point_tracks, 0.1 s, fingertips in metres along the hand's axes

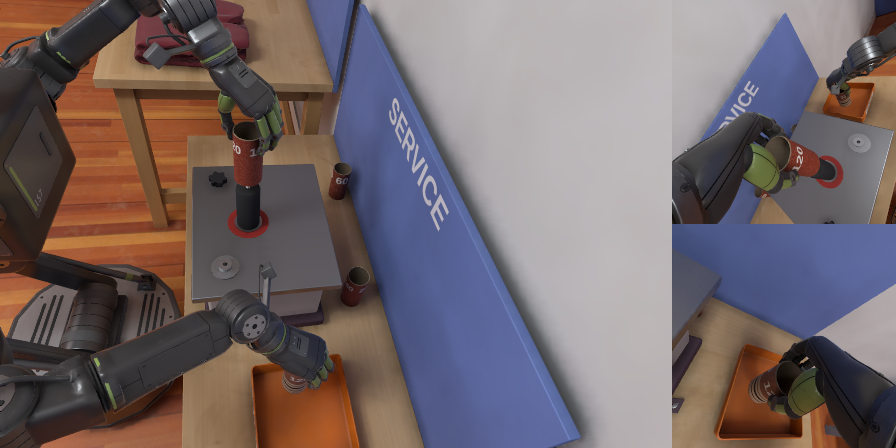R -68 264 784, -16 61 77, 98 18 7, 47, tips 15 15 124, 21 76 126, 4 77 126, -12 70 122, -27 72 109. L -159 -148 729, -16 60 78, -90 -42 14, 47, tips 14 -17 124, 21 -79 125, 5 -80 126, -13 -73 122, -28 -75 109. Base. Camera 957, 16 -61 -77
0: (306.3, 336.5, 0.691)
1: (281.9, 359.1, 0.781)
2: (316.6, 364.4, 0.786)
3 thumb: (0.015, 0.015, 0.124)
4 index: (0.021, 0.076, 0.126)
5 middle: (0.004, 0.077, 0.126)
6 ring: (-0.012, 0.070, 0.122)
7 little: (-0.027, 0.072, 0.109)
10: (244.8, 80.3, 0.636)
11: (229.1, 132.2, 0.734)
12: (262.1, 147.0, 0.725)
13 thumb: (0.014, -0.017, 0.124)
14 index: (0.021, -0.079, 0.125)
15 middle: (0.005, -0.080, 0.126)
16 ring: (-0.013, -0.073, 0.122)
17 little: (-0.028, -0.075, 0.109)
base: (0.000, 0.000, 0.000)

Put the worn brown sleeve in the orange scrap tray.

0: (309.9, 359.7, 0.713)
1: (290.1, 378.6, 0.805)
2: (316.2, 384.0, 0.807)
3 thumb: (0.016, 0.033, 0.122)
4 index: (0.020, 0.065, 0.124)
5 middle: (0.004, 0.071, 0.124)
6 ring: (-0.013, 0.070, 0.122)
10: (244.9, 80.4, 0.636)
11: (232.7, 133.9, 0.733)
12: (258.4, 145.4, 0.726)
13 thumb: (0.015, -0.033, 0.122)
14 index: (0.021, -0.070, 0.124)
15 middle: (0.004, -0.072, 0.124)
16 ring: (-0.013, -0.074, 0.122)
17 little: (-0.028, -0.076, 0.109)
